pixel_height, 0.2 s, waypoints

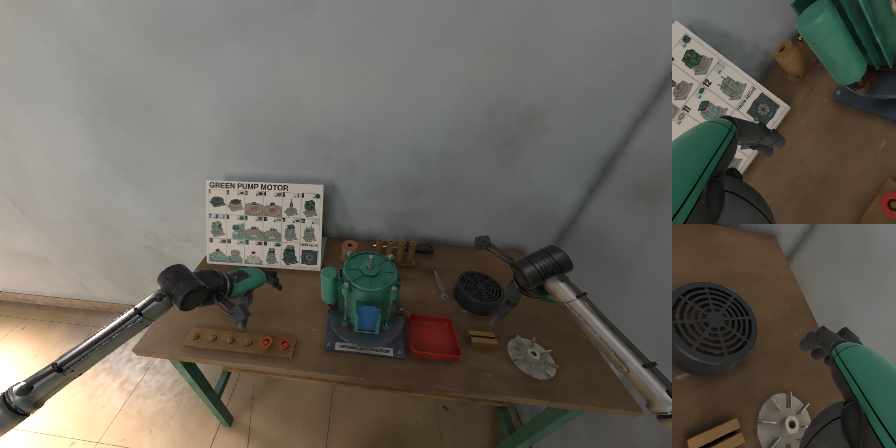R 403 501 352, -7 100 -4, 84 8 54, 96, tips 15 -37 106, 21 129 107, 3 130 108, -13 131 105, -31 125 83. L -184 504 371, 2 99 10, -50 10 -86, 96, tips 15 12 123, 24 -106 124, 6 -106 125, -10 -40 66, -21 -39 59. Base. Camera 649, 0 59 81, 100 0 0

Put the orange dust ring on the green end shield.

R508308148501500500500t500500499i500500500m500500500r500500500l500500500 L261320095497492500500t500500500m500500500r500500500l500500500 B500500500
